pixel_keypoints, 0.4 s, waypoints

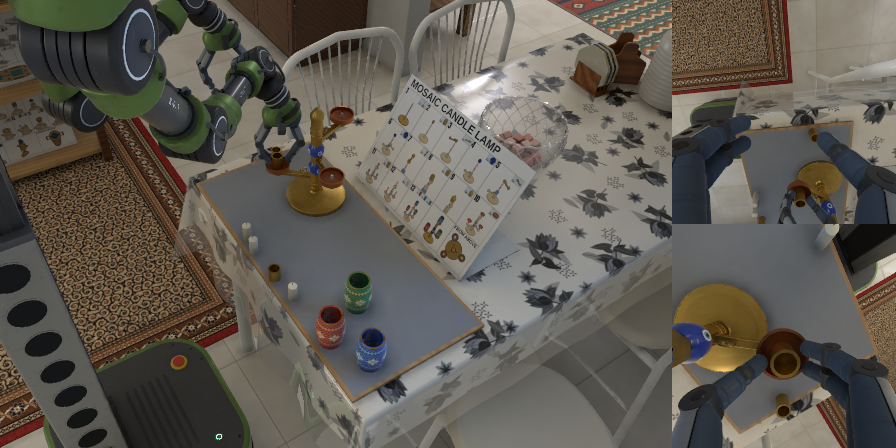R -140 -164 1541, -13 79 60, -98 0 -21, 33, tips 0 -25 146, 12 25 146, -12 25 147. L -274 -364 1593, -3 69 72, 93 -25 28, 66, tips 0 42 146, 12 -41 146, -12 -41 147. Base. Camera 1892, 3 -69 -72

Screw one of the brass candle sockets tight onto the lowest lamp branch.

R445331500450398499432397501t500506500i500495500m500495500 L385216500408276500372286499t500500500m500500500
